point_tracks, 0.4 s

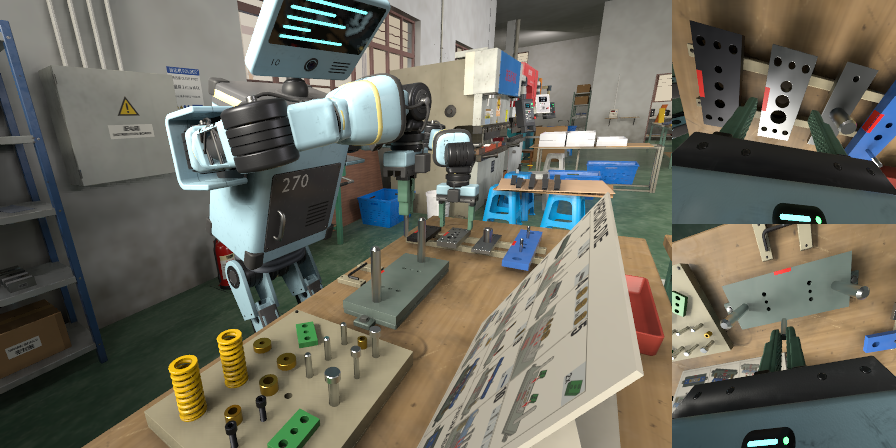R 147 -33 708, 5 96 28, 59 -25 77, 8. L 365 0 1026, 6 96 28, 81 12 -57, 72. Base. Camera 377, -6 -96 -28
0: (405.6, 149.0, 0.674)
1: (402.2, 208.9, 0.697)
2: (408.0, 206.0, 0.718)
10: (456.7, 183.9, 0.992)
11: (470.8, 224.8, 1.000)
12: (440.0, 221.3, 1.052)
base: (0.000, 0.000, 0.000)

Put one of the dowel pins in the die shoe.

0: (417.2, 175.5, 0.737)
1: (414.6, 229.2, 0.763)
2: (418.2, 226.9, 0.778)
10: (456.6, 183.9, 0.992)
11: (470.8, 224.9, 1.000)
12: (440.0, 221.3, 1.052)
